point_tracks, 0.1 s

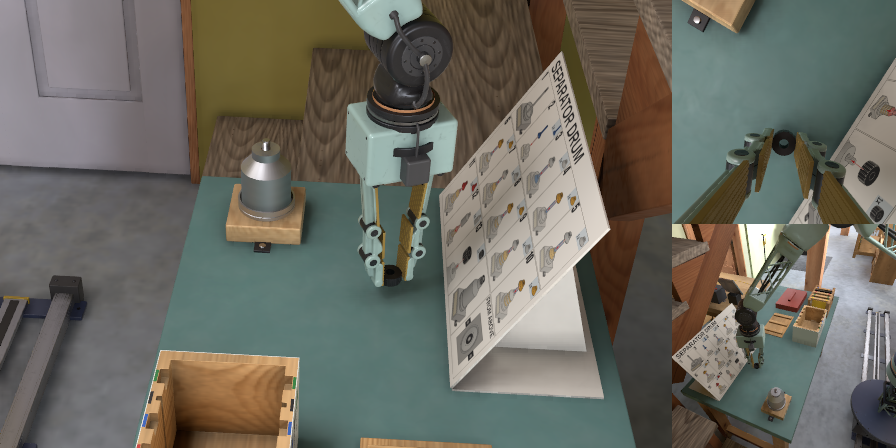R 75 53 1474, -3 80 60, 94 -18 29, 30. Camera 971, 3 -80 -60
0: (395.3, 190.2, 1.402)
1: (372.7, 265.6, 1.467)
2: (406.7, 258.5, 1.481)

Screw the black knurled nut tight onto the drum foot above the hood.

0: (388.0, 171.4, 1.395)
1: (376.3, 246.3, 1.464)
2: (389.2, 242.6, 1.471)
